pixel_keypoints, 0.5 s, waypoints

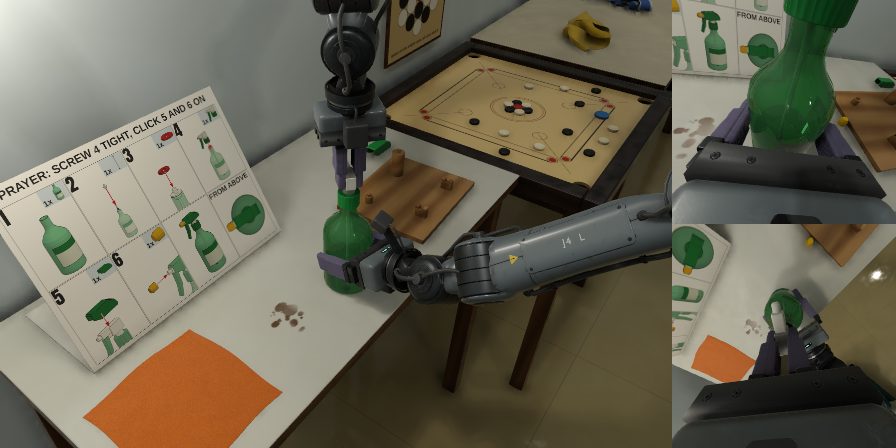R 20 -71 862, 0 77 63, 98 -14 16, 16. L 16 44 961, -62 -17 76, 75 -41 52, 82. Base. Camera 705, 0 -78 -63

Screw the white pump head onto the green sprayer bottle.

R513323500505430501518428498 L557561500529518498487555501 B500500500
